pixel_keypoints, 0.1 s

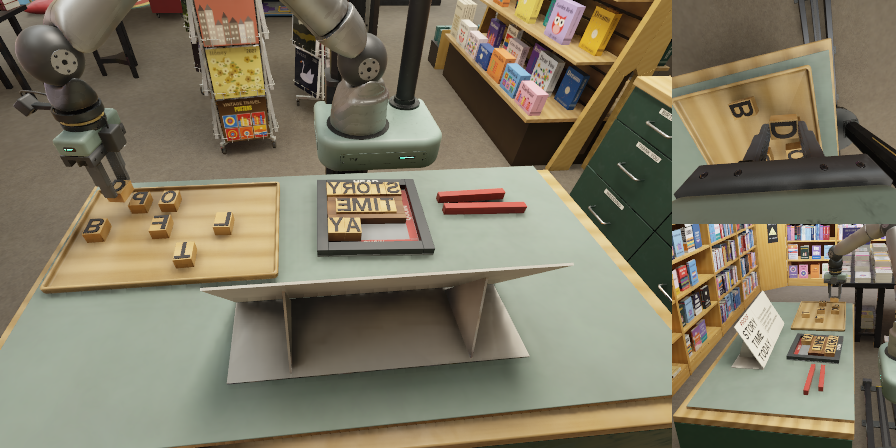R -404 -75 660, -2 72 69, 4 -69 72, 39. Camera 498, 2 -72 -70

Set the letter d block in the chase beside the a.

R284349484300450494320426481
